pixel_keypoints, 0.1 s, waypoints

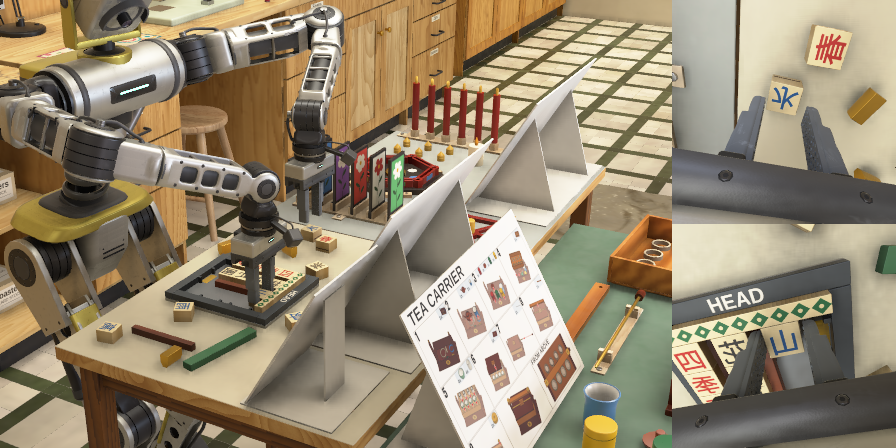R -134 120 1828, -1 91 41, -49 35 -80, 35. L -52 -22 2094, 0 91 40, -55 34 -76, 35. Base. Camera 879, 0 -92 -40

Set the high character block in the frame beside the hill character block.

R422496497432579497415598497 L473400499 B500500500
